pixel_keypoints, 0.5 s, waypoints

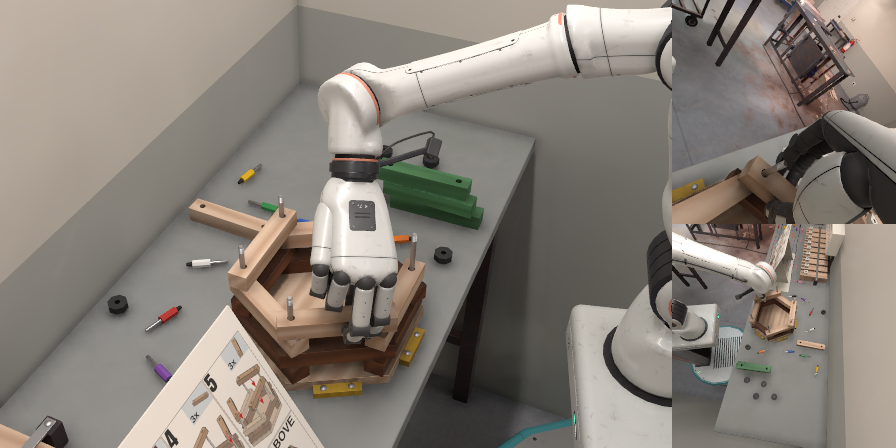R 27 126 1145, -15 77 62, 14 64 -76, 23, tips 21 43 176, 34 88 177, 9 88 178, -14 61 79, -31 59 72. Base. Camera 969, 0 -76 -65

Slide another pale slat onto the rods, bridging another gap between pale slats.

R535538500516616501521654498t500497500i500503500m500503500r500500500l501500500 B500500500
